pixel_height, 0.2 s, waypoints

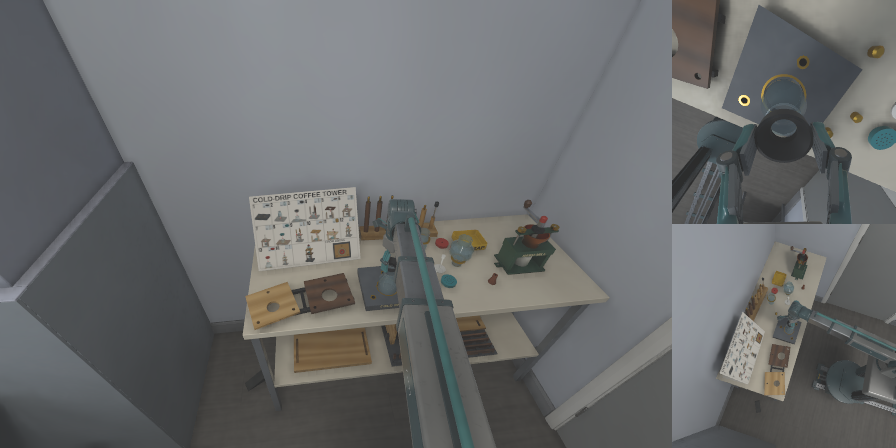R 192 764 706, 0 100 0, 80 0 60, 55. Camera 921, 0 64 77, 100 0 0

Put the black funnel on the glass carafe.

R391264151500500500492
